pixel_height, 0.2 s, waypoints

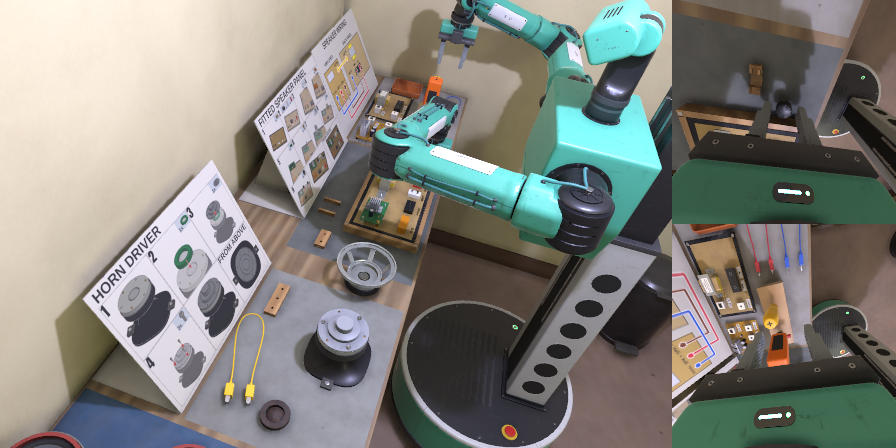R 452 694 1583, 1 100 -1, 96 -1 -28, 58. L 382 918 1287, 0 100 0, 95 0 -31, 37. Base. Camera 950, 8 67 74, 99 -12 0

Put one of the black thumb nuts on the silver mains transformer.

R449061256 L422172025500500500500
